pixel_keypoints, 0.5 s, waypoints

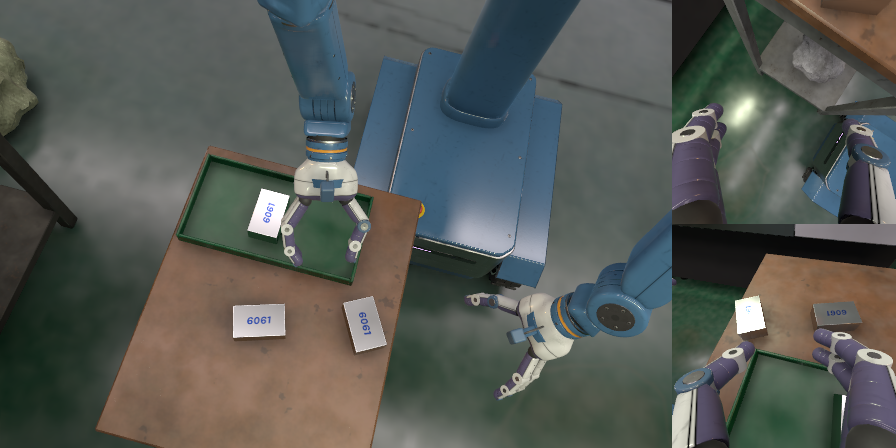R -18 44 823, -3 95 32, -99 0 -10, 65, tips 0 -42 145, 12 40 147, -12 40 146. L 243 191 854, -49 41 77, -28 -91 31, 126, tips 0 75 145, 12 -74 147, -12 -74 147. Camera 864, 8 -38 -92

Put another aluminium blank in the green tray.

R521508472558609483501627474t500499500i500500500m500500500 L711647500
